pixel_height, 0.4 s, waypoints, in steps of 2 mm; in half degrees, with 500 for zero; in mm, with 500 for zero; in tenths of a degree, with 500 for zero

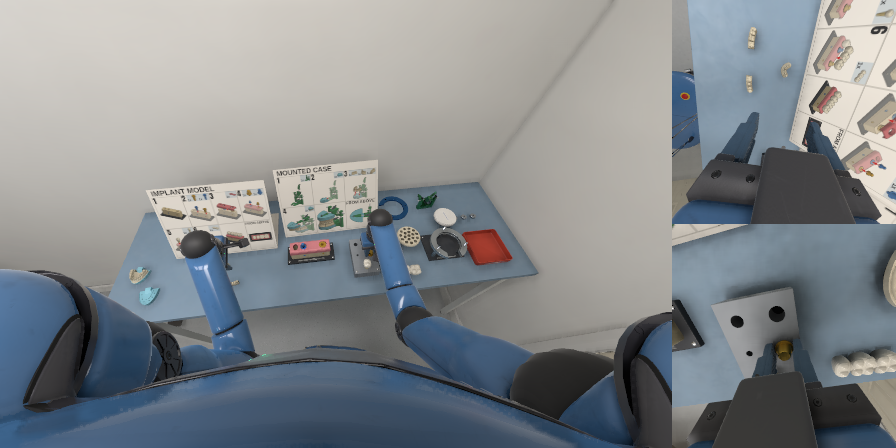R 140 809 412, 0 100 0, 99 0 12, 26. L -375 703 340, -14 94 31, -11 -33 94, 69. Base. Camera 1717, 0 83 56, 100 0 0

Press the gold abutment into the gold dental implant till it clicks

R370251456500500500474 B500500500
